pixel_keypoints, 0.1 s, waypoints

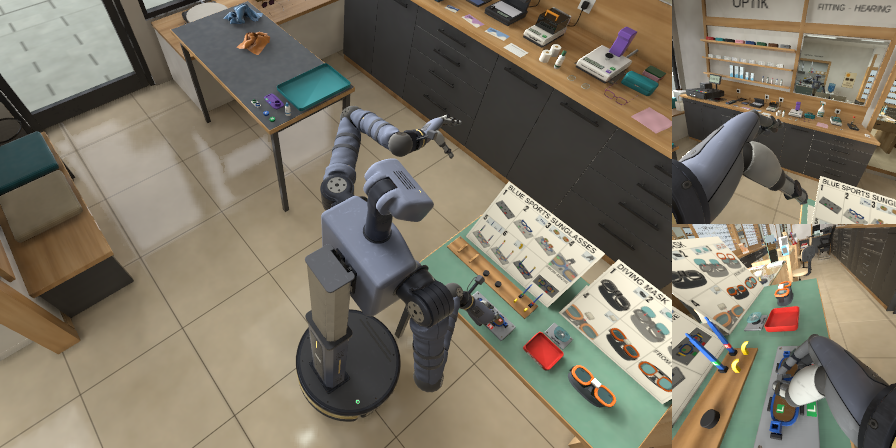R 599 328 1568, 63 8 77, 49 74 -47, 3, tips 15 33 124, 16 58 125, 6 44 65, -10 42 58, -21 41 53. L 387 -280 1356, 81 31 49, -24 95 -20, 96, tips 15 12 123, 21 -106 124, 4 -106 125, -13 -107 122, -28 -104 102. Base. Camera 2372, 1 -55 -83

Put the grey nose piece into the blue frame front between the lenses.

R643632504654626502656630505t500506498i501494498m500501499r500500500l500499500 L590348500
